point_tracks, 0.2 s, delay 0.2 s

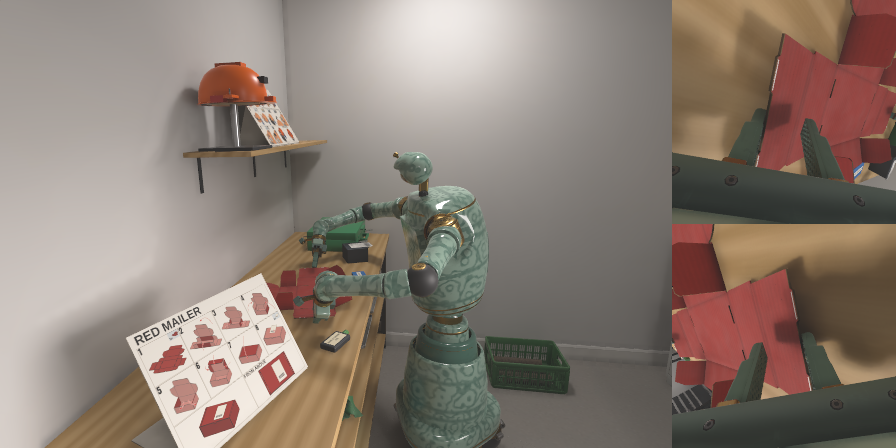R -102 201 1910, -13 88 -46, -3 46 89, 38. L -70 315 1416, -22 59 77, -6 -80 60, 38. Base. Camera 668, -3 -97 -23
0: (317.2, 242.7, 1.964)
1: (313.3, 263.5, 1.884)
2: (313.5, 268.0, 1.935)
10: (321.6, 297.7, 1.323)
11: (314.7, 305.6, 1.433)
12: (315.2, 321.1, 1.399)
base: (0.000, 0.000, 0.000)

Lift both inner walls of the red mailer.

0: (312.0, 243.6, 1.987)
1: (312.6, 262.1, 1.899)
2: (312.7, 264.7, 1.914)
10: (313.9, 303.7, 1.302)
11: (314.0, 307.2, 1.417)
12: (314.1, 313.0, 1.409)
